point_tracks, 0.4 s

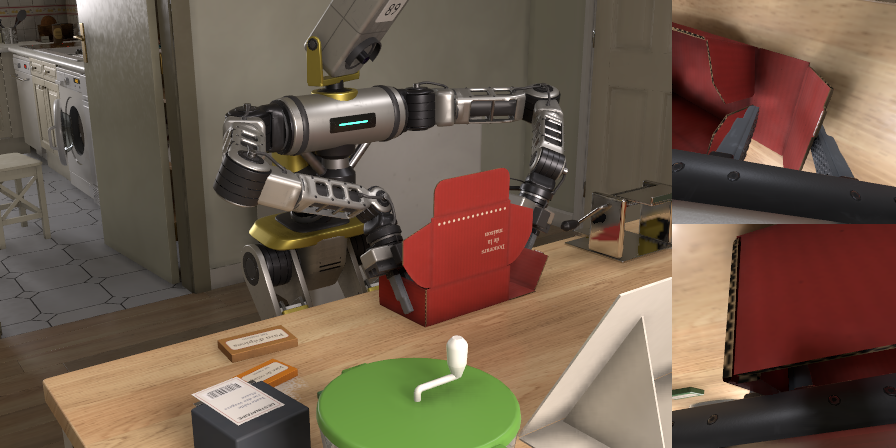R 142 154 1544, 34 91 -22, 83 -18 53, 9. L 367 68 1721, -37 93 0, 74 29 60, 54. Base. Camera 1397, -3 -96 -29
0: (387.4, 246.1, 1.571)
1: (404.1, 306.4, 1.536)
2: (416.1, 302.8, 1.551)
10: (531.0, 202.2, 1.721)
11: (520.5, 259.9, 1.743)
12: (498.9, 250.4, 1.698)
base: (0.000, 0.000, 0.000)

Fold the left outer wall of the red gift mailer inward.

0: (387.6, 252.8, 1.575)
1: (406.4, 312.3, 1.542)
2: (414.8, 309.8, 1.552)
10: (534.0, 208.6, 1.729)
11: (520.4, 264.5, 1.745)
12: (506.8, 259.0, 1.717)
